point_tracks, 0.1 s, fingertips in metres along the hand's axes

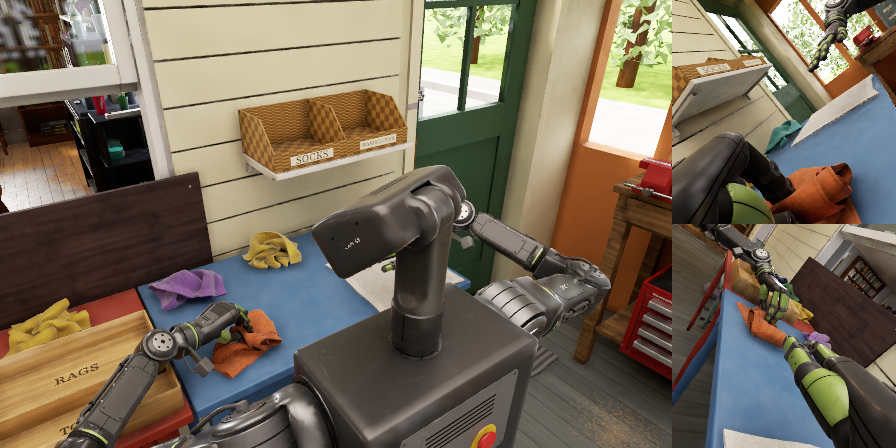R 145 136 1125, -29 88 38, -94 -20 -27, 30, tips 55 104 74, 27 143 96, 4 153 102, -18 145 98, -40 123 86. L -206 244 1038, 37 46 80, -46 84 -27, 4, tips 12 -35 124, 21 -53 126, 4 -55 127, -13 -50 122, -28 -51 109. Base. Camera 1536, -2 -89 -46
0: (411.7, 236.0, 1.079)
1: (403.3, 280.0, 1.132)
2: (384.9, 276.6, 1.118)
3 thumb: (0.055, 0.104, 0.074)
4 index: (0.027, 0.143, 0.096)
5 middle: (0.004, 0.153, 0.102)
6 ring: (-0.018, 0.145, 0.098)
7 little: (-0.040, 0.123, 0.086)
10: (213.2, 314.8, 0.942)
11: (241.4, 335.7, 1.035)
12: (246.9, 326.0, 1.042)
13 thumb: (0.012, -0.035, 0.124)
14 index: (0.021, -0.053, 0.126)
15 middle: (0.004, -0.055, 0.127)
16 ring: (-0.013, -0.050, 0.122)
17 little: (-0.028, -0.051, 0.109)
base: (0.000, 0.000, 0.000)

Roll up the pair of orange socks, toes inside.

0: (411.7, 236.0, 1.079)
1: (403.3, 280.0, 1.132)
2: (384.8, 276.6, 1.118)
5 middle: (0.004, 0.154, 0.102)
10: (212.7, 315.9, 0.940)
11: (239.5, 339.3, 1.032)
12: (248.0, 324.3, 1.042)
13 thumb: (0.015, -0.029, 0.124)
14 index: (0.021, -0.065, 0.126)
15 middle: (0.004, -0.066, 0.126)
16 ring: (-0.013, -0.061, 0.122)
17 little: (-0.028, -0.062, 0.110)
